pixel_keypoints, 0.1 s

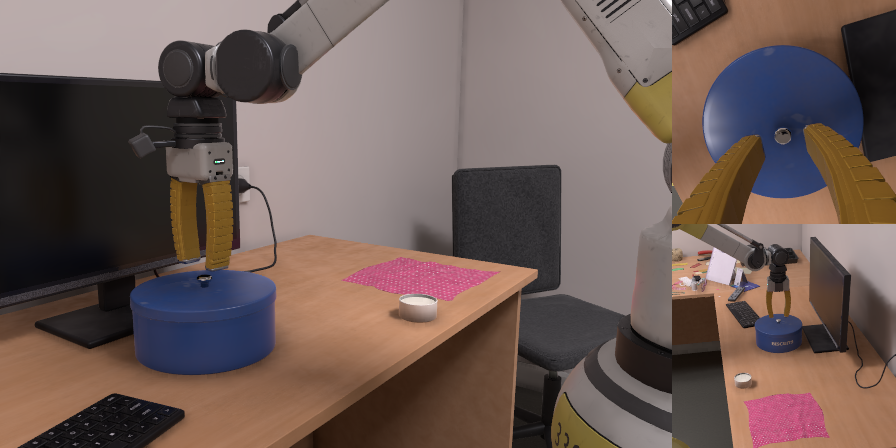R -186 53 838, 0 98 19, -76 -13 64, 43. Camera 332, 0 -98 -18

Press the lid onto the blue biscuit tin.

R363374489379508491354500488
